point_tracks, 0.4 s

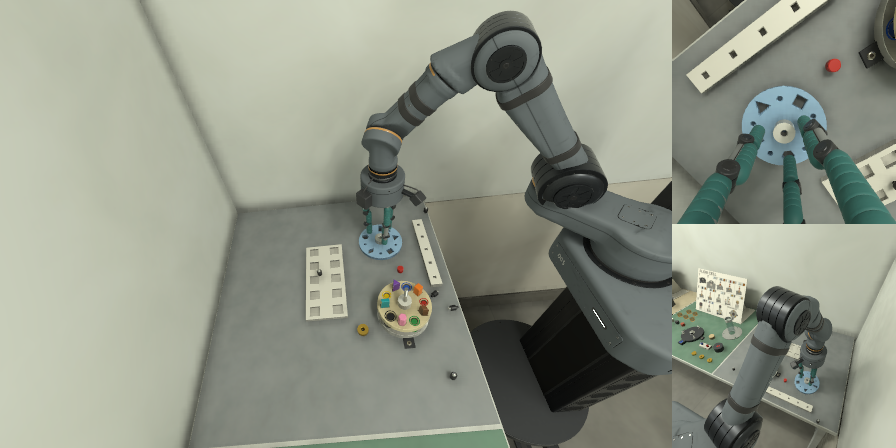R 121 19 855, 9 66 74, 21 72 -66, 48. Base. Camera 711, -9 -66 -74
0: (380.8, 198.1, 0.766)
1: (376.2, 221.1, 0.878)
2: (383.8, 239.4, 0.833)
base: (0.000, 0.000, 0.000)

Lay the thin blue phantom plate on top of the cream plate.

0: (380.4, 204.8, 0.783)
1: (375.8, 226.5, 0.895)
2: (383.3, 244.8, 0.850)
